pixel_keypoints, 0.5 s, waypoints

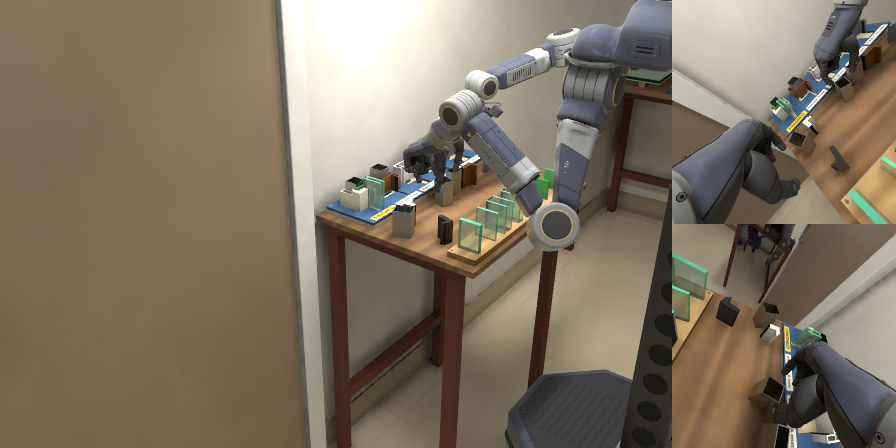R 291 -144 1928, 4 89 46, -89 24 -39, 27, tips 15 18 124, 15 76 125, 6 43 74, -10 40 66, -22 39 60. L 212 -96 1679, 4 88 47, 56 37 -74, 29, tips 15 -16 124, 15 -77 126, 6 -44 74, -10 -41 66, -22 -39 60. Base. Camera 880, -3 -88 -46

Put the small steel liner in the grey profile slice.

R609369507612430506601434508t500508499i500493499m500500499r500500498l500500499 L591363500598442498582430502t500500500i500500500m500500500r500500500l500500500 B500500500
